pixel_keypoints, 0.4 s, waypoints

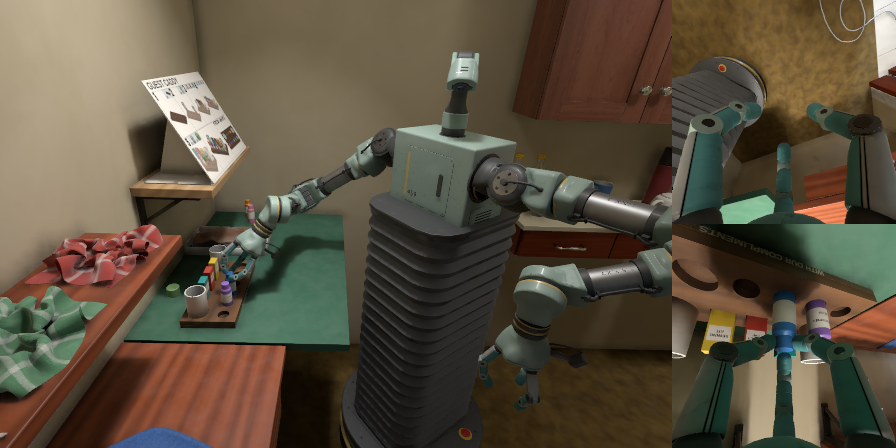R -318 143 1103, -62 78 9, -2 10 -99, 16, tips 0 -19 146, 16 9 146, -10 6 143. L 352 332 750, -4 90 43, 8 43 -90, 60, tips 0 38 146, 33 -19 146, -33 -19 146. Base. Camera 1511, 4 -90 -43

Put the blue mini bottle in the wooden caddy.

R417526503395572496392574509t500504498i495493497m500500500 L686674500681765504663721496t500500500i500500500m500500500 B500500500
